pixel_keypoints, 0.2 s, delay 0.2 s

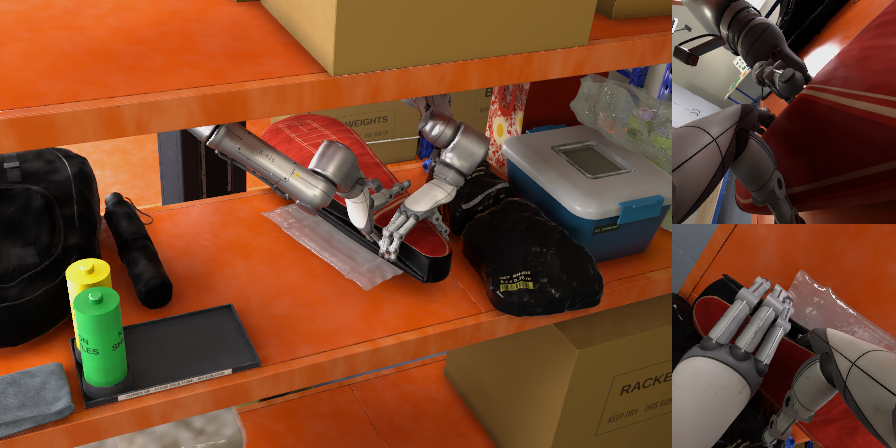R 133 -25 1776, 77 -6 64, -26 88 40, 104, tips 9 -10 133, 25 122 130, 7 123 137, -12 123 129. L 163 48 1738, -1 92 39, 83 -21 51, 104, tips 7 23 126, 25 -127 126, 7 -127 126, -11 -128 122. Base. Camera 1064, 5 -83 -55

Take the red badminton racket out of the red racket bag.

R516485497568442498550519497t500500500i500499501m499508493r500500500 L580452500600523500553543500t499502499i500500500m500499500r500500500 B500500500
